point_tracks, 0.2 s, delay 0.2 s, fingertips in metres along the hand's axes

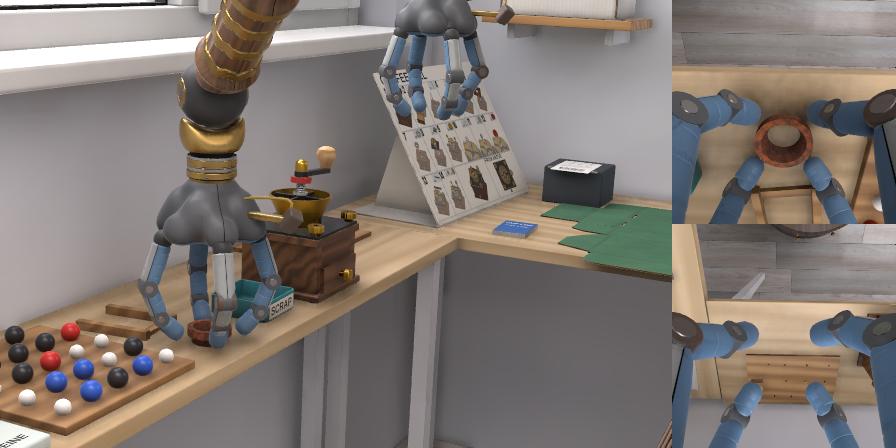R 149 -186 1744, -4 97 23, -94 4 -33, 69, tips 0 -44 179, 45 0 179, 0 44 179, -45 0 179. L -154 121 1369, -4 97 23, 33 23 -92, 64, tips 0 42 178, 42 0 178, 0 -42 179, -42 0 178. Camera 461, 4 -97 -23
0: (435.1, 25.3, 1.717)
1: (456.8, 103.2, 1.759)
2: (404.3, 103.6, 1.730)
3 thumb: (0.000, -0.044, 0.179)
4 index: (0.045, 0.000, 0.179)
5 middle: (0.000, 0.044, 0.179)
6 ring: (-0.045, 0.000, 0.179)
10: (210.2, 226.8, 1.341)
11: (216.9, 333.1, 1.330)
12: (201.6, 311.9, 1.407)
13 thumb: (0.000, 0.042, 0.178)
14 index: (0.042, 0.000, 0.178)
15 middle: (0.000, -0.042, 0.179)
16 ring: (-0.042, 0.000, 0.178)

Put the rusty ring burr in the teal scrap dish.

0: (435.4, 25.6, 1.718)
1: (457.0, 103.4, 1.760)
2: (404.6, 103.8, 1.731)
10: (210.1, 226.6, 1.341)
11: (215.9, 331.8, 1.334)
12: (202.1, 312.7, 1.403)
13 thumb: (0.000, 0.038, 0.178)
14 index: (0.038, 0.000, 0.178)
15 middle: (0.000, -0.037, 0.179)
16 ring: (-0.038, 0.000, 0.178)
